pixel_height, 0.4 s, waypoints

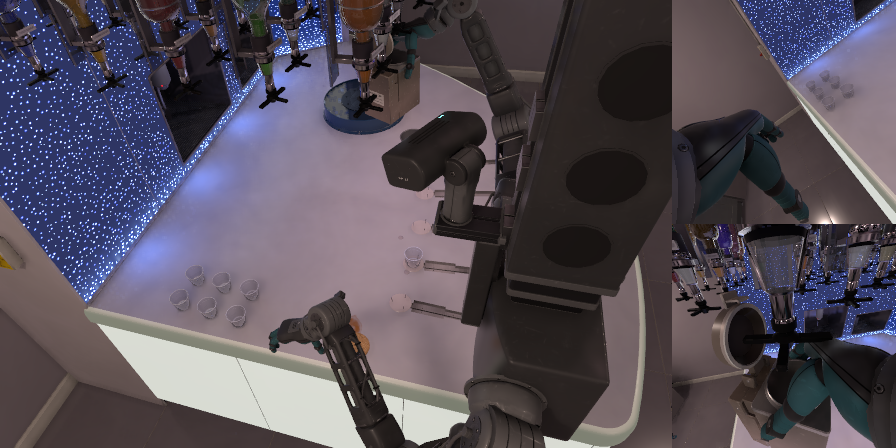R 90 598 1119, -42 78 -46, -75 -1 67, 90, tips 15 -8 124, 20 98 125, 3 97 126, -13 97 122. L -183 1083 623, 0 100 0, 96 0 -28, 96, tips 15 12 123, 21 -106 124, 4 -106 125, -13 -107 122. Base. Camera 1453, -6 72 69, 100 8 0

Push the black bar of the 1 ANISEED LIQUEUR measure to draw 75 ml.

R390065858502500499485t502548501i500473501m501477497r501493501 L298344370500500500500 B500500500
